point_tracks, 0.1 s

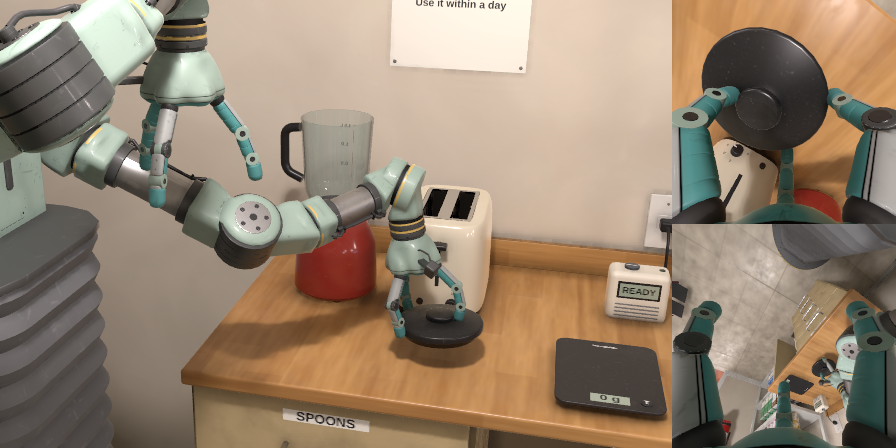R -177 -59 1041, -2 94 35, 24 -34 91, 142, tips 0 -82 147, 71 41 147, -71 41 147. L 148 158 1509, 18 94 30, -68 34 -65, 101, tips 0 59 147, 54 -31 147, -50 -24 147. Camera 753, 1 -94 -35
0: (181.1, 72.7, 0.999)
1: (156.5, 194.2, 0.967)
2: (211.0, 155.3, 1.115)
3: (0.000, -0.082, 0.147)
4: (0.071, 0.041, 0.147)
5: (-0.071, 0.041, 0.147)
10: (410.3, 249.9, 1.473)
11: (398.5, 329.2, 1.470)
12: (442.0, 300.6, 1.548)
13: (0.000, 0.059, 0.147)
14: (0.054, -0.031, 0.147)
15: (-0.050, -0.024, 0.147)

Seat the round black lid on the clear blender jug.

0: (181.2, 72.7, 0.999)
1: (156.8, 194.3, 0.967)
2: (211.2, 155.2, 1.115)
10: (409.3, 246.8, 1.470)
11: (400.1, 324.5, 1.472)
12: (438.5, 299.5, 1.541)
13: (0.000, 0.036, 0.146)
14: (0.018, -0.011, 0.142)
15: (-0.016, -0.016, 0.141)
